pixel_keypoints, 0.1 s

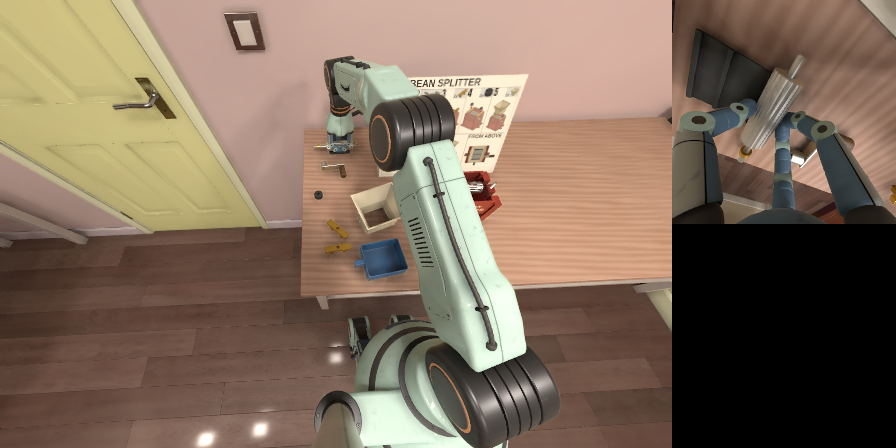R 12 -271 801, 0 45 89, 7 89 -45, 19, tips 0 -42 146, 5 1 146, -5 1 146. Base. Camera 620, 0 -46 -89

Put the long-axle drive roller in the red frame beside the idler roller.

R503339490502375496503392486t500528491i468484471m532484471
